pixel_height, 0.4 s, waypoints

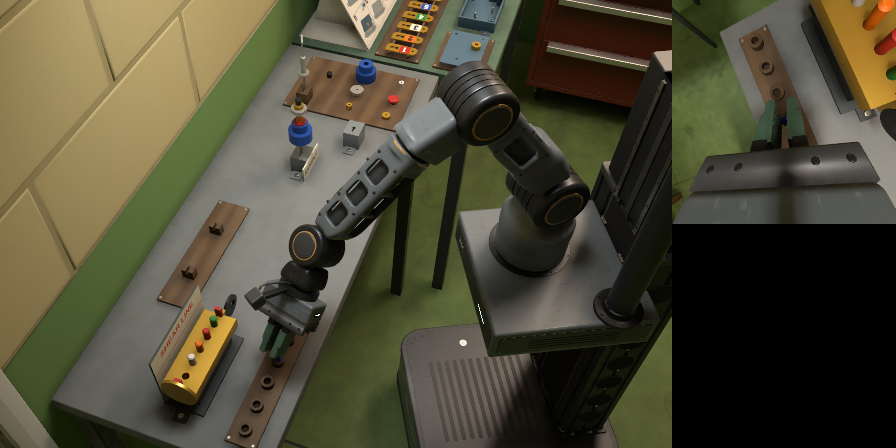R -115 1062 628, -40 73 -56, -82 0 58, 11. Base. Camera 1128, -1 76 64, 100 1 0

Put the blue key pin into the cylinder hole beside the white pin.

R261336110500504500490 B500500500
